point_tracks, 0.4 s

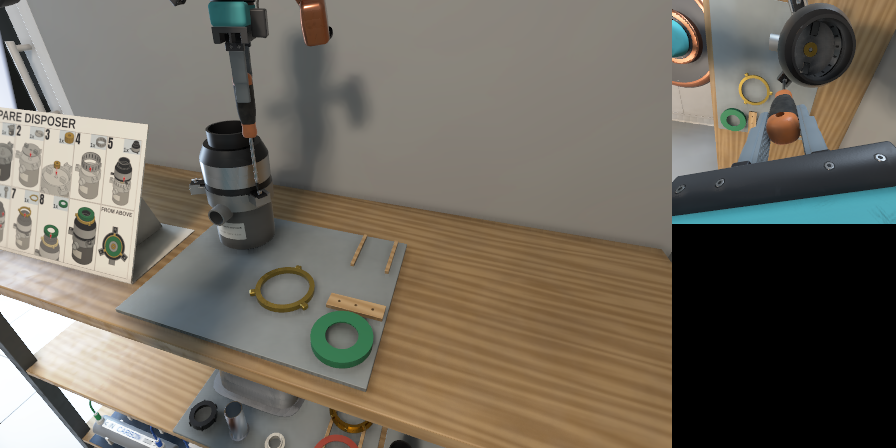R -146 -213 551, 0 84 55, -7 -54 84, 31. Base. Camera 461, 0 -83 -55
0: (232.1, 1.5, 0.486)
1: (241.5, 94.1, 0.530)
2: (246.4, 87.0, 0.572)
base: (0.000, 0.000, 0.000)

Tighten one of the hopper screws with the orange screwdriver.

0: (231.7, 1.2, 0.485)
1: (254.4, 91.5, 0.543)
2: (234.0, 88.9, 0.559)
